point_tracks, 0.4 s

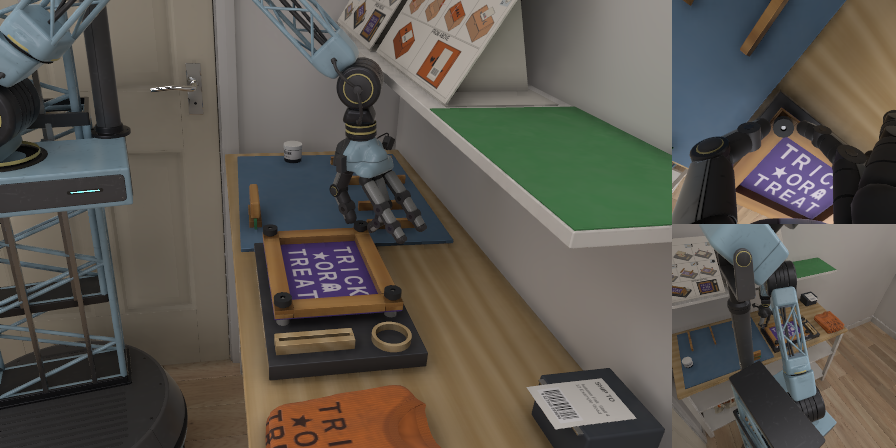R 53 -12 1213, 3 89 45, 73 29 -62, 35, tips 0 -30 176, 30 125 157, 0 28 178, -30 123 159. Base. Camera 621, 4 -89 -45
0: (360.2, 162.3, 1.159)
1: (350.7, 213.4, 1.230)
2: (371.0, 221.1, 1.196)
3: (0.000, -0.030, 0.176)
4: (0.030, 0.125, 0.157)
5: (0.000, 0.028, 0.178)
6: (-0.030, 0.123, 0.159)
base: (0.000, 0.000, 0.000)

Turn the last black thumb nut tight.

0: (360.4, 162.1, 1.159)
1: (347.4, 217.4, 1.213)
2: (374.2, 216.2, 1.214)
3: (0.000, -0.030, 0.175)
4: (0.030, 0.124, 0.157)
6: (-0.030, 0.125, 0.157)
